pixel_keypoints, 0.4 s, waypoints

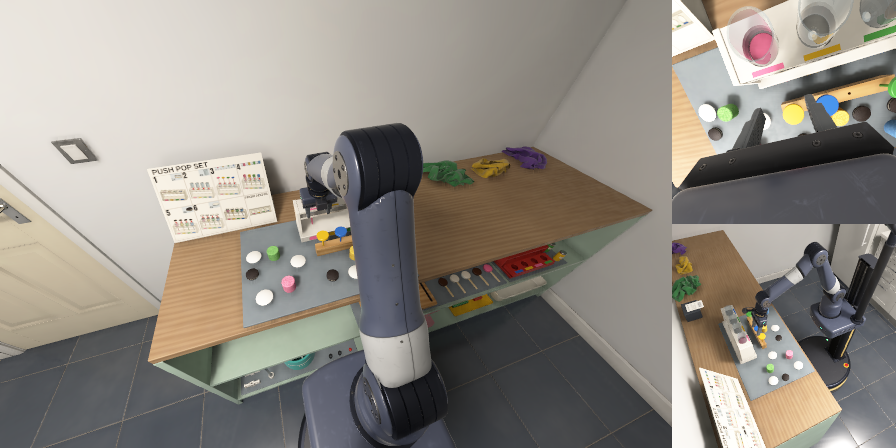R -62 -42 807, -8 49 87, 95 -21 21, 59. Base. Head -17 46. Camera 743, 0 -70 -72

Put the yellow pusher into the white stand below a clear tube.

R486476523474508520496500520 B500500500
